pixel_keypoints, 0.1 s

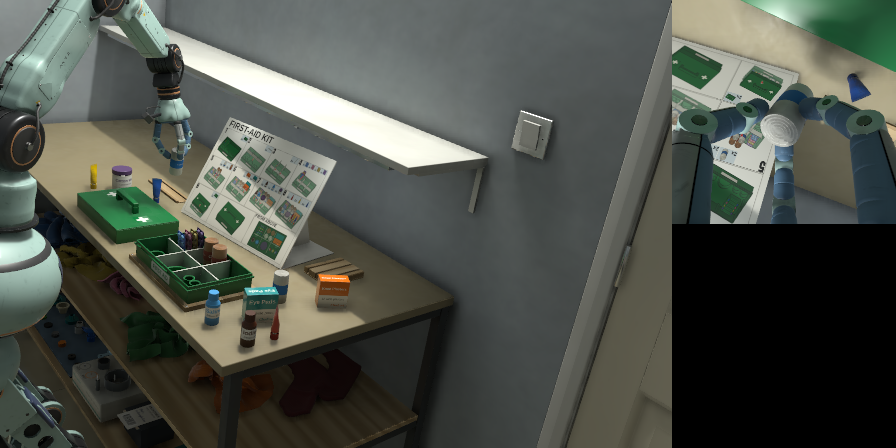R -430 -192 1910, 6 94 35, -50 -28 82, 31, tips 0 -23 147, 20 11 147, -20 12 146. Base. Camera 779, 14 -92 -38

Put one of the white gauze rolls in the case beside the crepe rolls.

R344337472345408471347403468t500506498i491494496m508496497 B500500500
